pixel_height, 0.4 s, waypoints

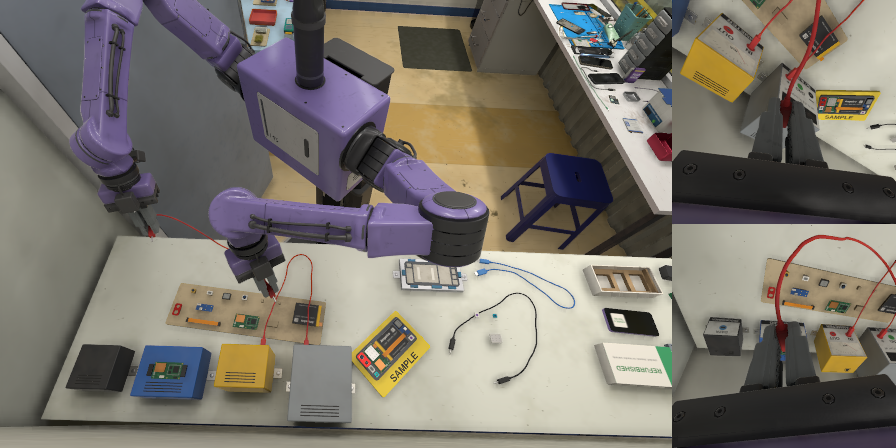R -392 658 377, 8 95 -29, 96 0 29, 11. L -112 659 240, 15 95 -27, 86 0 50, 11. Base. Camera 931, 4 86 51, 100 -4 0

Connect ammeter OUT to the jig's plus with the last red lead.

R149226273500500500489 L268286273500500500489 B500500544
